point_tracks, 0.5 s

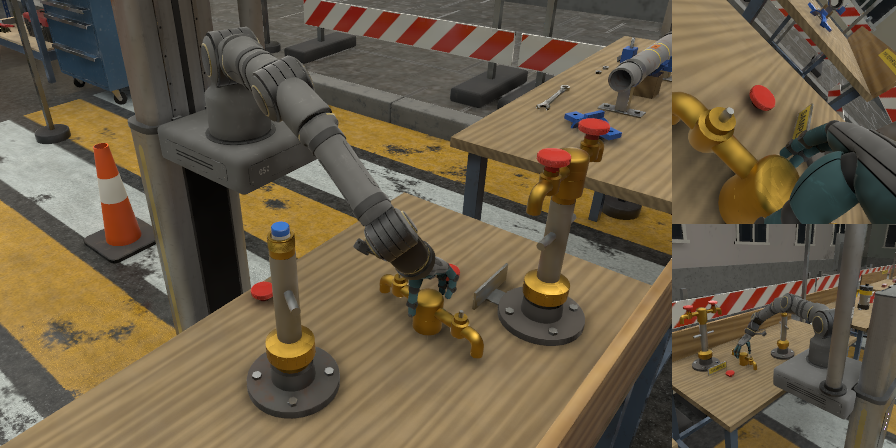R 161 133 1044, 3 85 53, 78 -35 52, 68, tips 12 -1 105, 18 80 106, 3 80 105. Base. Camera 727, -3 -85 -53
0: (431.5, 242.0, 0.980)
1: (409.5, 310.1, 1.021)
2: (445.0, 288.9, 1.067)
3: (0.012, -0.001, 0.105)
4: (0.018, 0.080, 0.106)
5: (0.003, 0.080, 0.105)
base: (0.000, 0.000, 0.000)

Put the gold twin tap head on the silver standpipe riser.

0: (431.4, 243.7, 0.982)
1: (410.9, 310.8, 1.025)
2: (443.6, 291.2, 1.067)
3: (0.013, 0.002, 0.105)
4: (0.018, 0.077, 0.106)
5: (0.003, 0.075, 0.105)
